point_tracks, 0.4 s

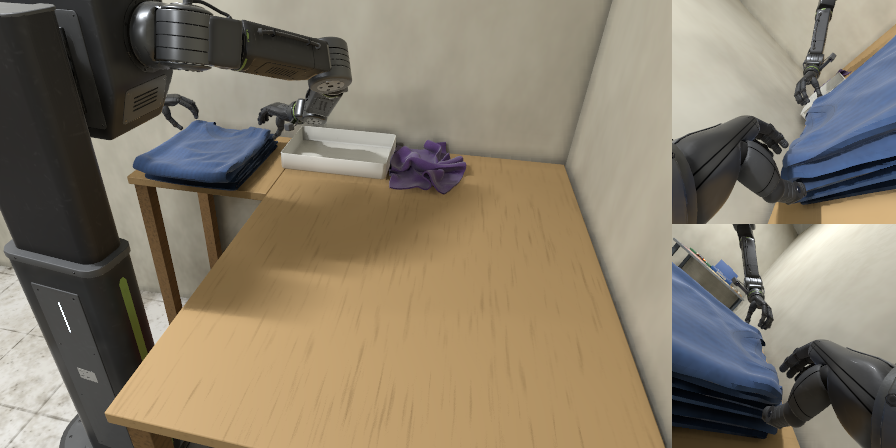R -201 -283 1440, -43 52 73, -66 -74 14, 48, tips 12 9 104, 18 69 105, 3 70 105, -10 70 102, -23 72 91. L -458 -318 1493, 54 66 53, -83 54 17, 48, tips 13 -9 104, 18 -70 105, 4 -69 105, -11 -70 102, -24 -72 92. Base. Camera 612, 0 -84 -54
0: (281.7, 99.0, 1.351)
1: (274.7, 135.8, 1.435)
2: (260.1, 119.6, 1.444)
3: (0.012, 0.009, 0.104)
4: (0.018, 0.069, 0.105)
5: (0.003, 0.070, 0.105)
6: (-0.010, 0.070, 0.102)
7: (-0.023, 0.072, 0.091)
10: (158.1, 88.7, 1.429)
11: (178.1, 126.2, 1.499)
12: (195.1, 113.6, 1.487)
13: (0.013, -0.009, 0.104)
14: (0.018, -0.070, 0.105)
15: (0.004, -0.069, 0.105)
16: (-0.011, -0.070, 0.102)
17: (-0.024, -0.072, 0.092)
base: (0.000, 0.000, 0.000)

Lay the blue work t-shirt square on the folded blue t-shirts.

0: (281.4, 99.6, 1.362)
1: (274.5, 136.2, 1.446)
2: (260.0, 120.1, 1.455)
4: (0.018, 0.070, 0.105)
10: (161.6, 89.0, 1.439)
11: (181.3, 126.3, 1.508)
12: (198.3, 113.7, 1.497)
13: (0.013, -0.010, 0.104)
14: (0.018, -0.069, 0.105)
15: (0.004, -0.070, 0.105)
16: (-0.010, -0.070, 0.102)
17: (-0.023, -0.072, 0.092)
